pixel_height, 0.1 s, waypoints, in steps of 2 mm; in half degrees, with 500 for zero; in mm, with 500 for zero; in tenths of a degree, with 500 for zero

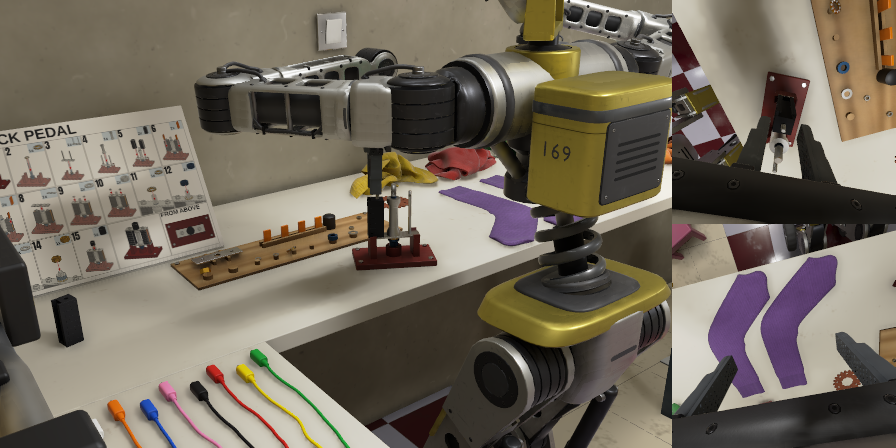R 383 295 1378, 0 100 0, -82 0 -57, 110. L 59 376 1184, -1 100 -1, -5 1 100, 32. Base. Camera 1347, -1 36 93, 100 3 0

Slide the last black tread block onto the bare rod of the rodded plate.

R528112526 L361180491501500500500 B500500500
